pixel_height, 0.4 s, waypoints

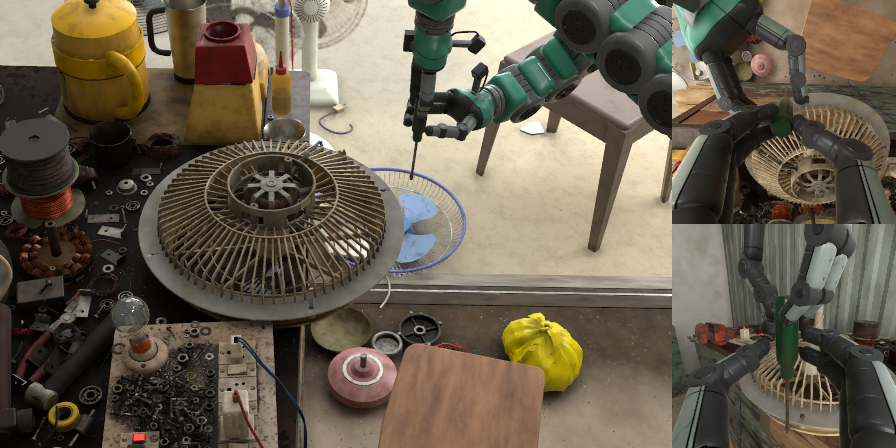R 169 964 1306, -76 -18 -63, -63 -4 77, 30, tips 0 -23 146, 12 25 147, -12 24 147. L 164 923 1303, -3 100 3, -2 3 -100, 11, tips 0 15 145, 12 -13 146, -12 -13 146. Camera 1163, 2 67 74, 100 -3 0

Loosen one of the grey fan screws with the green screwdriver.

R421125191503500496502t500498500i500499500m500500500 L421102239500500500489t500474486i500521491m500521490
